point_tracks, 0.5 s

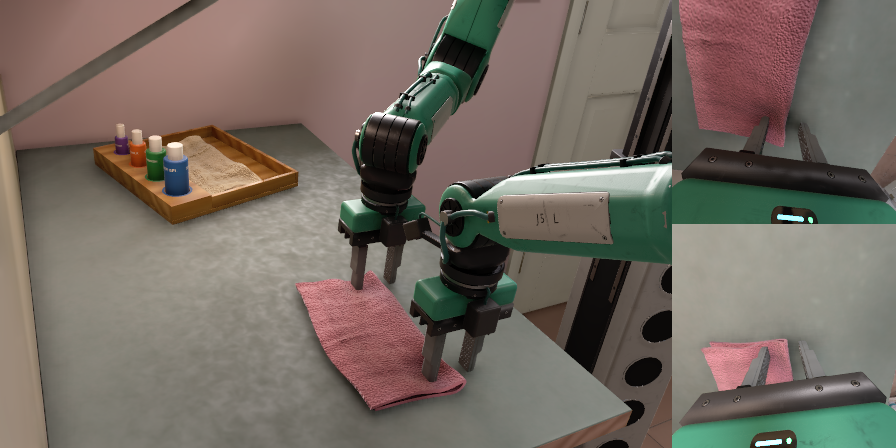R 55 77 921, -9 87 48, 91 -13 40, 43. L 137 169 764, -9 87 48, 90 -14 41, 44. Base. Camera 523, 7 -87 -48
0: (383.1, 202.5, 0.864)
1: (353.6, 279.3, 0.909)
2: (391.8, 272.1, 0.934)
10: (466.7, 280.9, 0.707)
11: (469.6, 357.2, 0.777)
12: (426.0, 369.2, 0.751)
base: (0.000, 0.000, 0.000)

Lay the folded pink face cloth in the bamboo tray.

0: (382.4, 204.1, 0.866)
1: (361.5, 279.4, 0.915)
2: (384.2, 274.8, 0.931)
10: (465.2, 281.9, 0.707)
11: (460.4, 360.3, 0.772)
12: (434.7, 367.5, 0.757)
